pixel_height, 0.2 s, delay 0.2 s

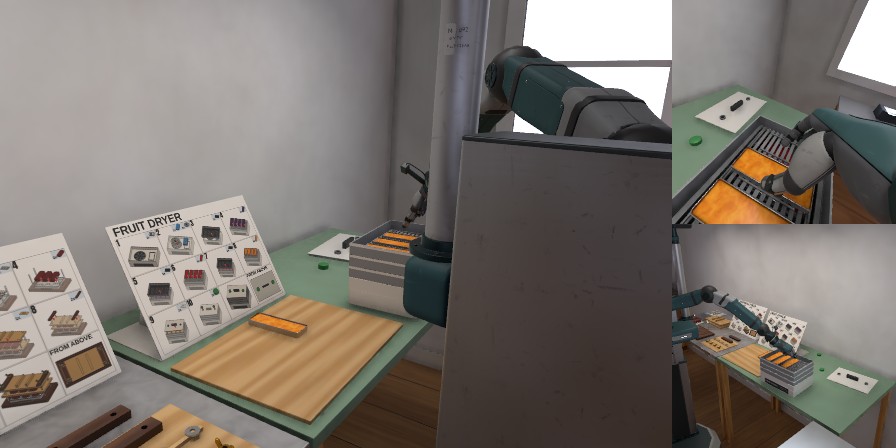R 211 337 1317, -43 88 20, 42 0 91, 34, tips 15 13 125, 15 81 125, 6 43 74. Base. Camera 548, 1 26 97, 100 -2 0

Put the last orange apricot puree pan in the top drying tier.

R409213229500500500501t500500500i500500500m500500500 B500500500
